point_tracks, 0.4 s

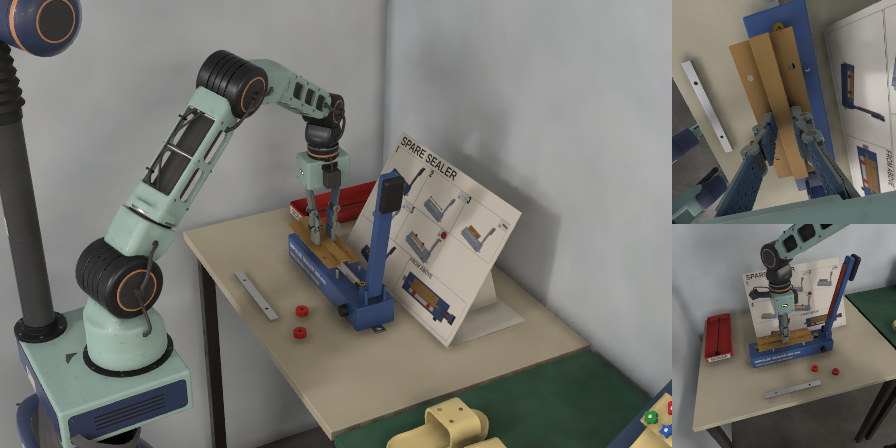R -26 17 2093, 0 87 50, 90 -22 39, 21. Camera 1979, 0 -87 -50
0: (322.2, 180.3, 2.033)
1: (313.5, 233.5, 2.085)
2: (331.2, 229.2, 2.101)

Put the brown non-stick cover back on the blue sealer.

0: (334.6, 188.2, 2.039)
1: (330.6, 239.9, 2.095)
2: (339.1, 237.6, 2.102)
